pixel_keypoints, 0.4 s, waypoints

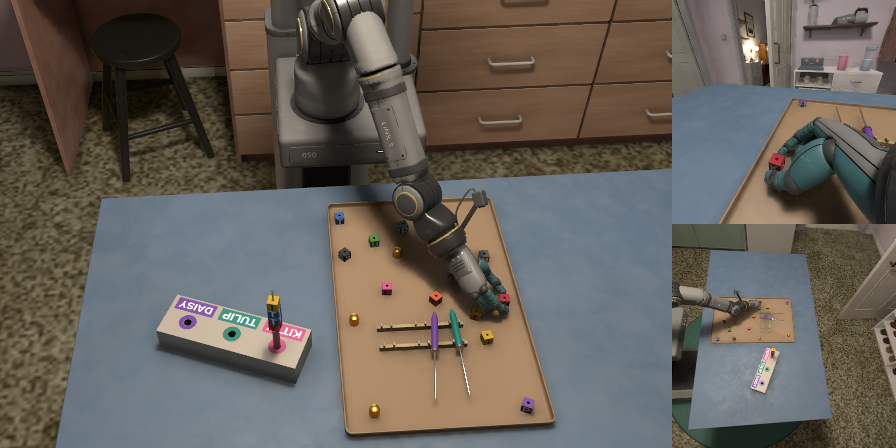R 269 121 1279, 70 51 50, -2 71 -70, 13, tips 13 21 104, 13 58 105, 5 36 62. Base. Camera 1852, 0 -70 -71

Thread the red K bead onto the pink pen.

R618557500663601498665619502t500506500i500493500m500500500 B500500500
